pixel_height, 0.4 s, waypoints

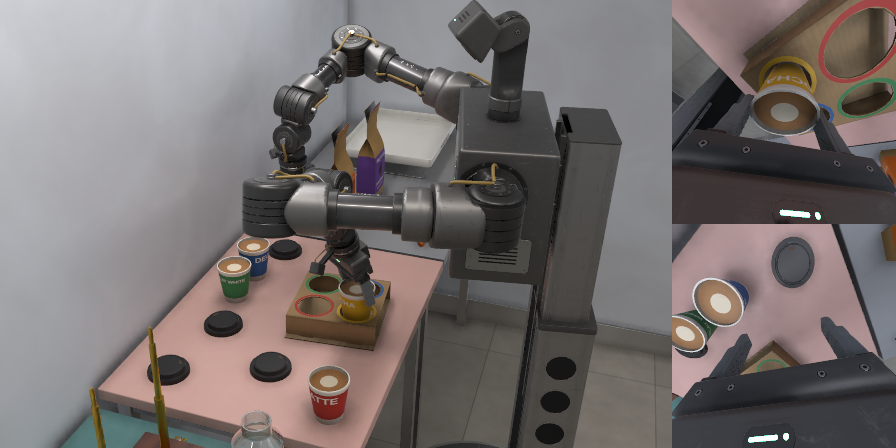R -99 900 1744, 1 100 1, 66 -1 75, 98. L 55 950 1466, 25 96 15, -52 0 85, 80. Base. Camera 1058, 0 47 88, 100 -1 0

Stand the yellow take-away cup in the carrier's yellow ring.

R293212158 L357299084500499500499 B500500500
